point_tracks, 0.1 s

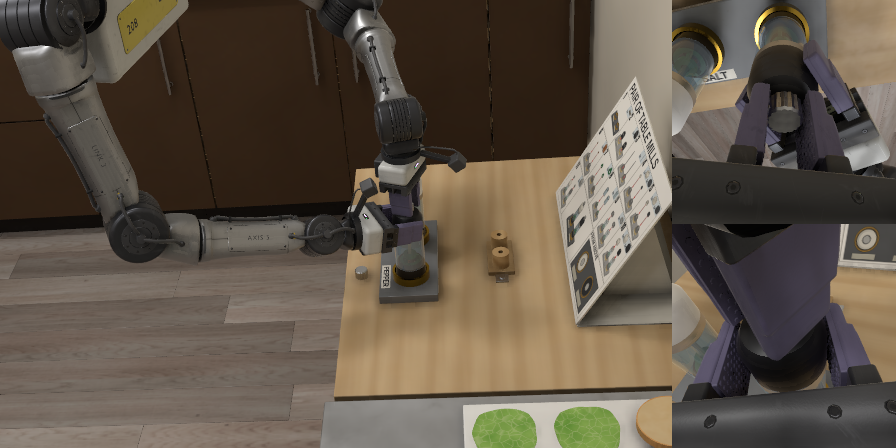R 132 -3 1987, 93 -14 33, 36 51 -78, 55. L 126 -37 1962, 11 82 57, -43 55 -71, 24. Base. Camera 2127, -11 -81 -57
0: (346.3, 230.9, 1.947)
1: (398.9, 211.3, 2.016)
2: (415.6, 232.0, 1.958)
10: (399.5, 145.9, 1.894)
11: (400.0, 209.4, 1.947)
12: (409.2, 196.3, 1.978)
base: (0.000, 0.000, 0.000)

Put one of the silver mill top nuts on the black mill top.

0: (345.7, 230.8, 1.948)
1: (399.4, 212.5, 2.013)
2: (413.9, 230.4, 1.962)
10: (400.1, 147.1, 1.895)
11: (398.2, 207.9, 1.955)
12: (411.7, 200.0, 1.971)
